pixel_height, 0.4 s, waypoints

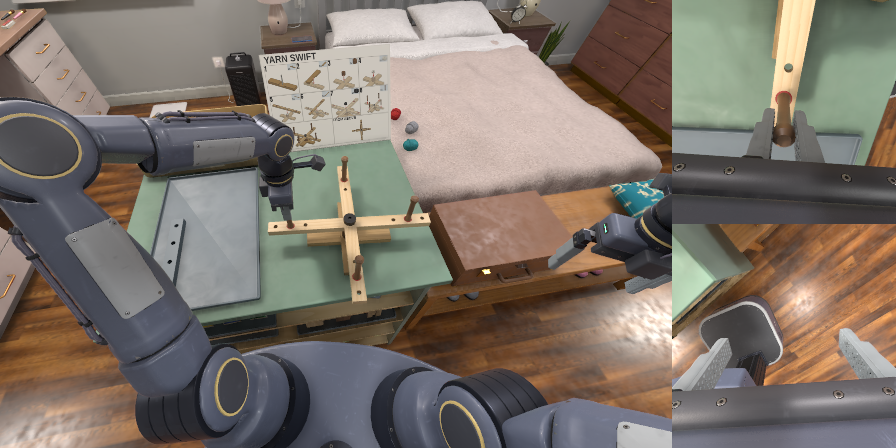R 443 441 207, 0 100 0, 93 0 -37, 110. L -123 553 428, 0 100 0, 13 0 -99, 18. Base. Camera 694, 0 82 58, 100 0 0

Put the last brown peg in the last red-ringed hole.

R593272253 L286210142500500500520 B500500500
